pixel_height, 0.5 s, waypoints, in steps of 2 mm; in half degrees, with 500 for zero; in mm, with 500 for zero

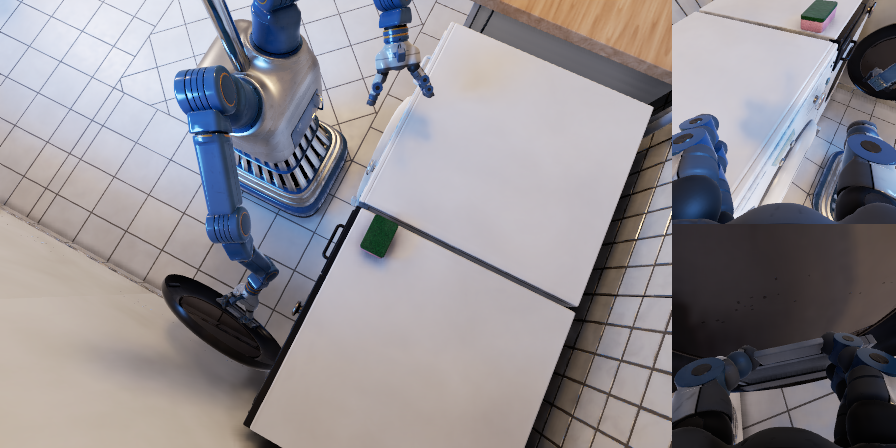R -376 1303 -89, -56 49 -67, -67 21 71, 59, tips 0 -34 115, 19 41 117, -16 56 119. L 152 806 480, 15 60 -79, -99 7 -13, 115, tips 0 72 116, 15 -71 117, -15 -71 117. Camera 1731, -1 98 18, 100 1 0

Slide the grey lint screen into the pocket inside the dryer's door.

R236310214500500500519t500486500i498512500m500510500 L399093463
